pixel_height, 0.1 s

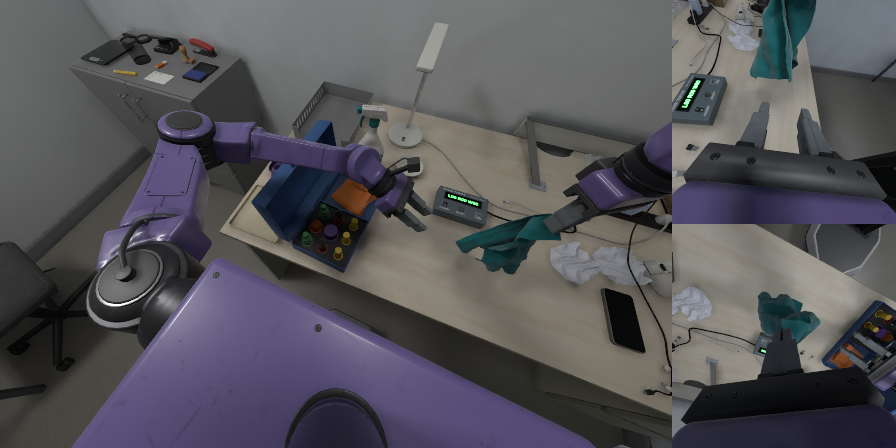R 394 350 188, 0 100 0, -98 0 -20, 2. L 212 481 270, 77 50 -40, -46 0 -89, 41. Base. Head 25 62. Camera 698, 0 88 47, 100 0 0

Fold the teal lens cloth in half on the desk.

R557222347500500500499
